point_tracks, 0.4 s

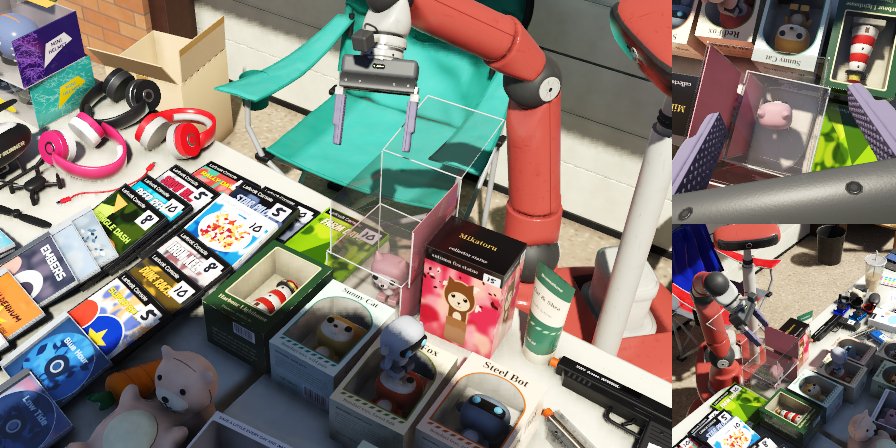R 54 -124 1283, -12 99 4, -98 -12 15, 92. Camera 1756, 0 -77 -64
0: (380.6, 58.7, 1.278)
1: (408.5, 143.5, 1.275)
2: (333.9, 135.4, 1.292)

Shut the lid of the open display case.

0: (352.9, 32.5, 1.363)
1: (387.1, 108.7, 1.358)
2: (315.8, 107.6, 1.361)
